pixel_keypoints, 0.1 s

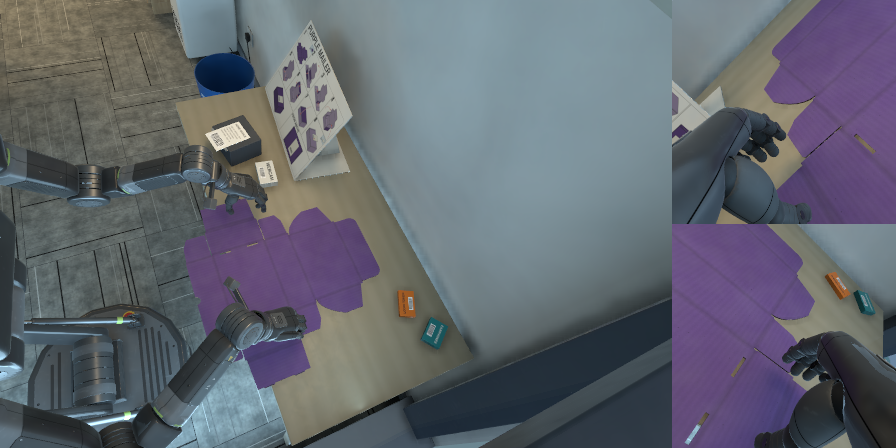R -146 260 1023, -21 52 83, 88 -28 40, 77, tips 15 3 125, 21 99 126, 4 90 125, -12 92 122, -27 93 108. L -257 -42 1174, -15 52 84, -96 12 -24, 67, tips 15 -8 125, 21 -97 125, 4 -83 126, -12 -84 122, -28 -84 109. Base. Camera 1862, 14 -50 -86

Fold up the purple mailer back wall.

R430603518411641519443618516t500499500i501500500m500500500r500499500l500498501 L407434500402473510429474491t500492500i500500500m500505500r500505500l500504500
